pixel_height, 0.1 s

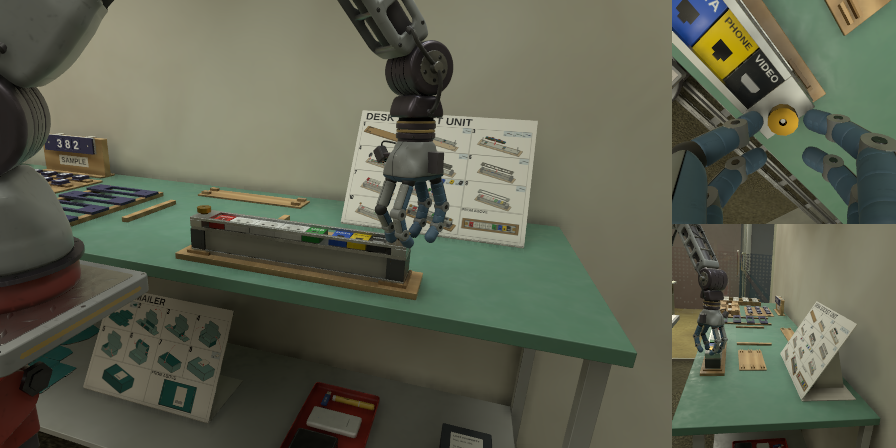R 131 223 672, 4 100 -5, 80 0 59, 33, tips 18 -25 147, 18 25 147, -18 24 146, -18 -24 146. Base. Camera 322, 1 30 95, 100 -4 0

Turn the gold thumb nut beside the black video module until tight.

R413231099500439500499i500500501m500500500r500500500 B500500500
